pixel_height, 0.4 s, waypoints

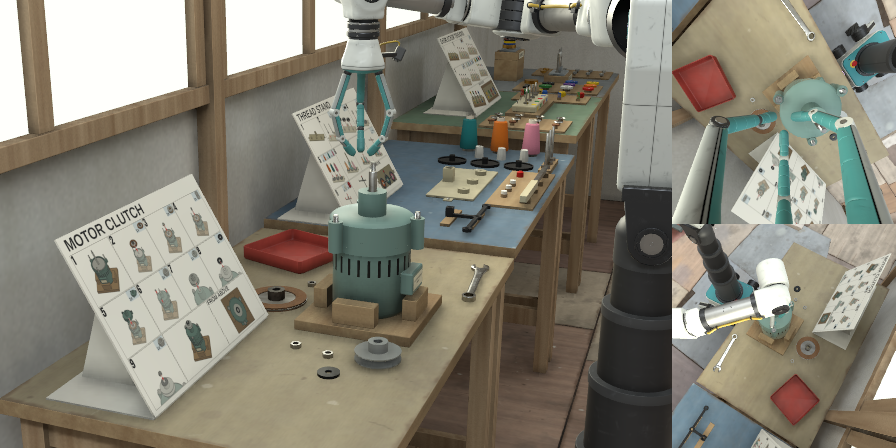R 49 387 1732, 0 100 0, 3 0 -100, 25, tips 0 -19 200, 16 10 199, -17 10 199. Base. Camera 696, 0 29 96, 100 -1 0

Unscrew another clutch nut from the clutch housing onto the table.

R363178245501543500501t500500500i499500500m500500500 B500500500
